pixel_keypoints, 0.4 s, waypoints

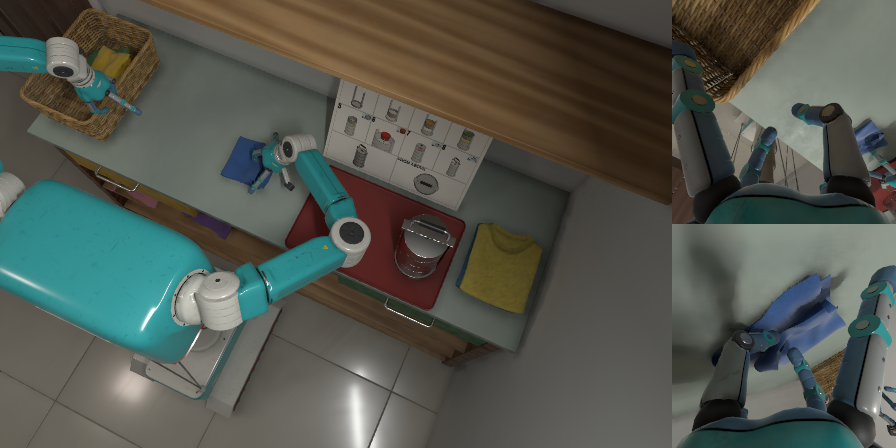R -214 -176 1454, -57 9 82, -76 -45 -47, 16, tips 0 -15 123, 95 0 109, 0 15 123, -95 0 109. L -603 -325 1339, 6 23 97, 40 -90 19, 28, tips 0 21 123, 96 0 109, 0 -21 123, -95 0 110. Base. Camera 1330, 0 -34 -94

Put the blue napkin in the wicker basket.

R447395495439417499424406500t500501500i501500499m500500500r499500499 L250283500278308499271326501t500501500i500500500m500500499r498500498
